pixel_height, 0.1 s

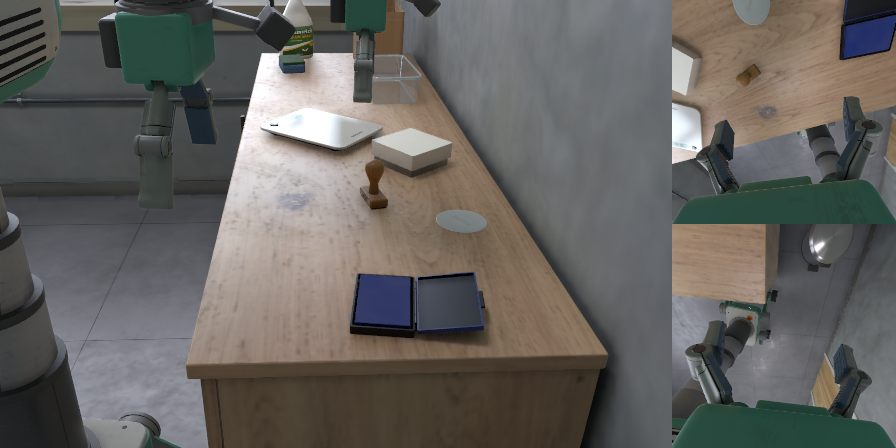R -126 212 490, 0 100 0, -8 0 -100, 116. L 41 246 869, 0 100 0, -8 0 -100, 116. Base. Camera 468, 0 47 88, 100 -1 0

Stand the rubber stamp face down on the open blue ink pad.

R184170256500500500500 L363087221500500500500 B500500500
